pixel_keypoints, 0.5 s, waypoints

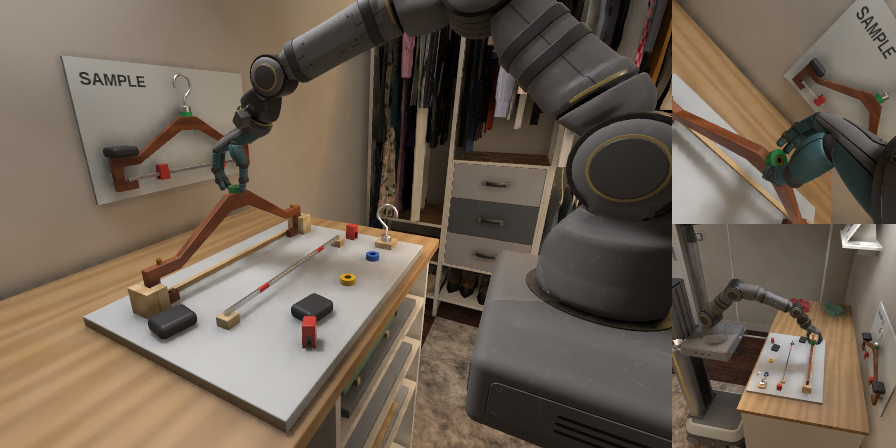R -197 -75 652, 0 95 33, -88 -15 45, 32, tips 13 17 105, 18 62 106, 3 61 105. Base. Camera 1166, 0 -94 -33

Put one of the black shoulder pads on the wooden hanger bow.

R358374337395484372341486324t500483500i500518500m500518500
